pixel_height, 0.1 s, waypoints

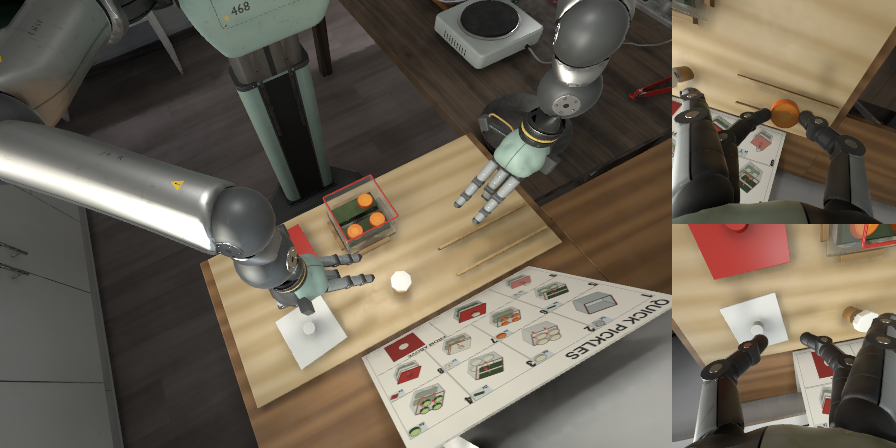R -102 618 160, 11 99 6, 91 -12 39, 37, tips 0 -28 145, 23 99 133, 0 27 146, -23 103 129. L 264 610 359, -12 99 -8, 78 14 61, 31, tips 0 26 145, 23 -92 138, 0 -22 147, -23 -92 138. Base. Camera 761, -9 90 44, 99 10 0

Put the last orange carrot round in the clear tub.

R310305134498491504501t500500500i500505495m500500500r500500500 L482188154498510503486t500496500i500495496m500506498r500495496 B500500500
